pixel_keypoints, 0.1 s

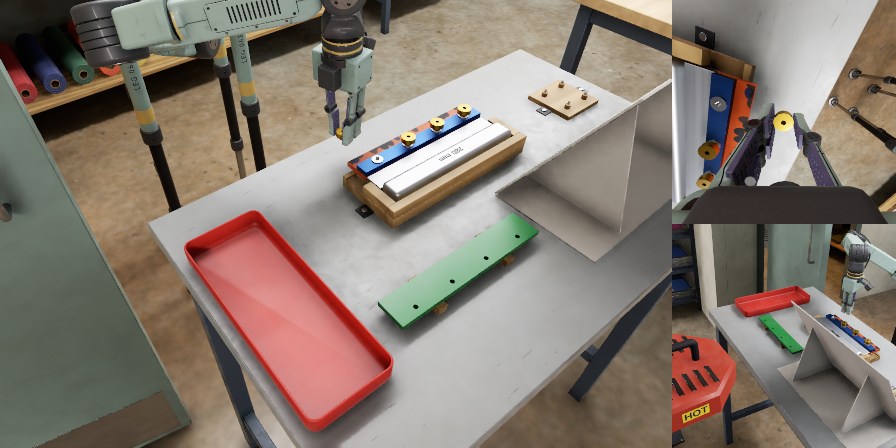R 12 -169 897, 1 69 72, -83 -40 39, 24. Base. Camera 603, -1 -69 -73

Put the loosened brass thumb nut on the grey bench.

R506281519511377515501362519 B500500500
